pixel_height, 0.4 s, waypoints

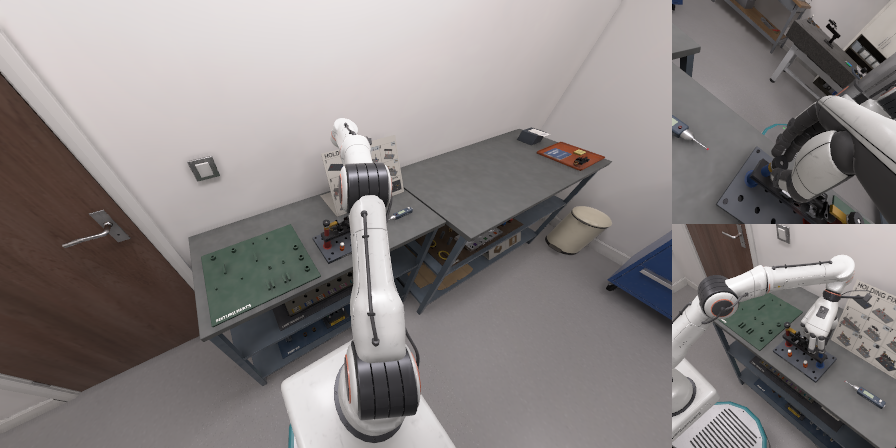R 123 588 695, 1 100 0, 58 0 -82, 17, tips 19 46 176, 34 82 177, 9 86 178, -15 60 79, -31 59 73. Base. Head -28 45. Camera 745, 0 70 71, 100 0 0

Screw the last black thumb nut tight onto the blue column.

R365206157500502501499t499499500i500501500m500501500r500501499l501500500 B500500500 E500500
